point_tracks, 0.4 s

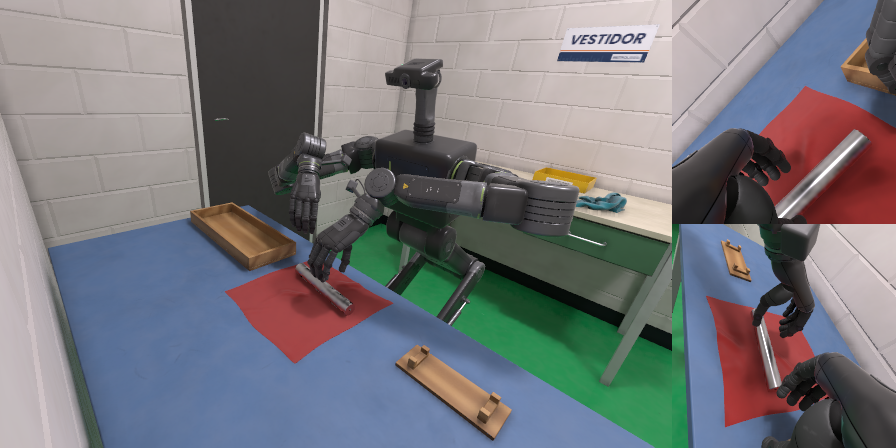R -70 2 884, -8 94 34, 2 34 -94, 42, tips 15 18 124, 21 75 125, 4 75 126, -12 76 122, -28 78 109. L -13 105 747, -9 91 39, 88 -11 46, 46, tips 15 -16 125, 21 -77 125, 4 -77 125, -13 -78 122, -27 -80 110. Base. Camera 1266, 7 -91 -41
0: (311.9, 180.8, 0.844)
1: (310.0, 220.1, 0.914)
2: (308.7, 227.8, 0.855)
3: (0.015, 0.018, 0.124)
4: (0.021, 0.075, 0.125)
5: (0.004, 0.075, 0.126)
6: (-0.012, 0.076, 0.122)
7: (-0.028, 0.078, 0.109)
10: (333.9, 220.6, 0.700)
11: (341.8, 265.8, 0.762)
12: (316.3, 270.7, 0.732)
13: (0.015, -0.016, 0.125)
14: (0.021, -0.077, 0.125)
15: (0.004, -0.077, 0.125)
16: (-0.013, -0.078, 0.122)
17: (-0.027, -0.080, 0.110)
base: (0.000, 0.000, 0.000)

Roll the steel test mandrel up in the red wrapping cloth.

0: (315.4, 183.4, 0.832)
1: (312.2, 222.7, 0.903)
2: (314.7, 231.1, 0.846)
4: (0.021, 0.076, 0.125)
10: (349.3, 222.5, 0.695)
11: (357.3, 269.9, 0.750)
12: (329.0, 270.2, 0.737)
16: (-0.013, -0.077, 0.122)
17: (-0.028, -0.079, 0.110)
